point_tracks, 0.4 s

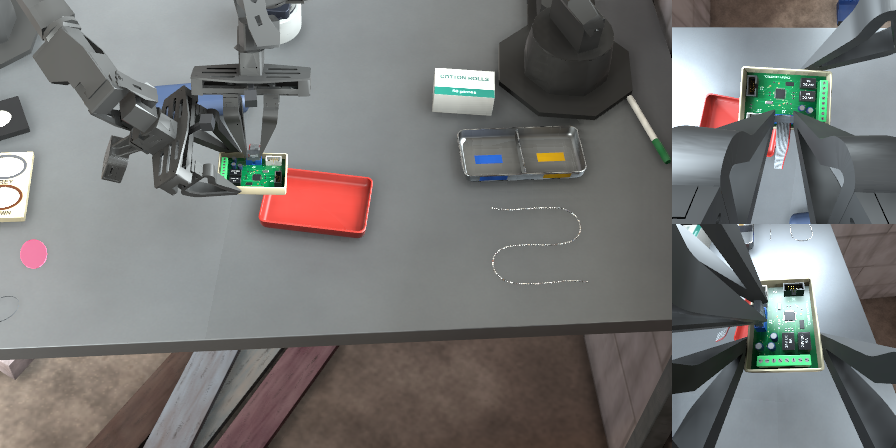R -137 -68 1433, 68 43 59, 2 79 -61, 59. L -108 -100 1431, -1 89 46, -100 -1 0, 16. Camera 1232, 1 -60 -80
0: (158.9, 126.1, 1.362)
1: (231.6, 147.8, 1.457)
2: (229.1, 194.4, 1.409)
10: (249.7, 58.0, 1.375)
11: (238.4, 145.8, 1.431)
12: (266.1, 146.1, 1.431)

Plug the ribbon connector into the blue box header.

0: (159.1, 125.9, 1.362)
1: (232.2, 150.4, 1.453)
2: (229.9, 191.0, 1.410)
10: (252.6, 56.9, 1.377)
11: (243.2, 145.4, 1.430)
12: (263.3, 145.8, 1.430)
